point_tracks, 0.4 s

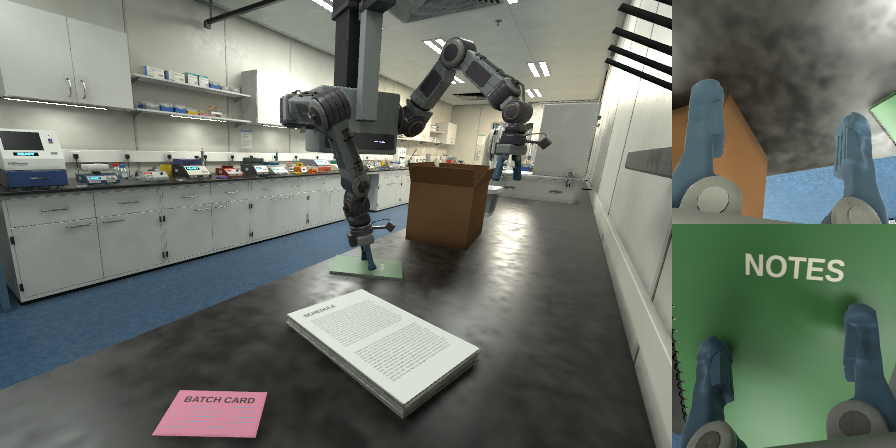R 98 113 978, 21 94 26, 15 23 -96, 72. L 502 -139 947, -4 97 23, -92 6 -40, 72. Base. Camera 356, 4 -97 -23
0: (359.6, 222.9, 0.947)
1: (363.6, 255.3, 1.022)
2: (371.2, 265.7, 0.934)
10: (512.8, 133.2, 0.920)
11: (494.8, 175.6, 0.929)
12: (516.9, 175.6, 0.966)
base: (0.000, 0.000, 0.000)

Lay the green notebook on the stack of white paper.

0: (357.0, 224.1, 0.946)
1: (360.9, 256.6, 1.021)
2: (368.2, 267.0, 0.933)
10: (511.3, 133.7, 0.919)
11: (493.1, 176.1, 0.928)
12: (515.4, 176.2, 0.965)
base: (-0.009, -0.082, -0.103)
